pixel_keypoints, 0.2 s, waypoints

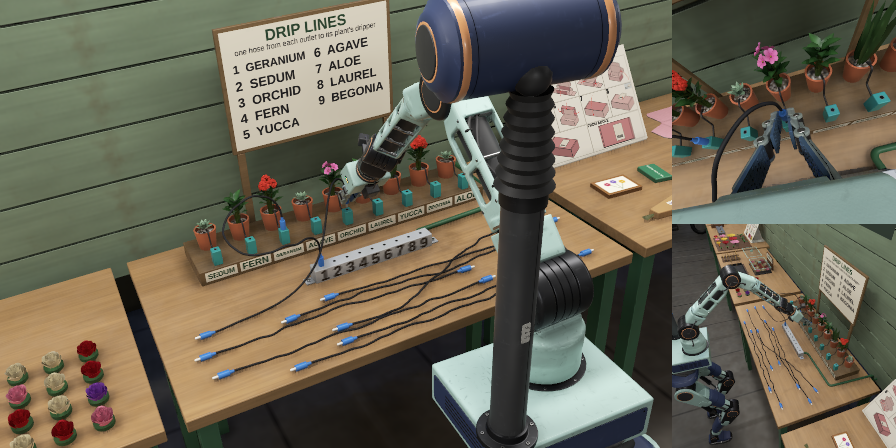R 31 -70 1764, -24 29 92, 91 -27 32, 12. Base. Camera 984, -8 -85 -52

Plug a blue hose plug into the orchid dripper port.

R525436503508463503515460501 B500500500
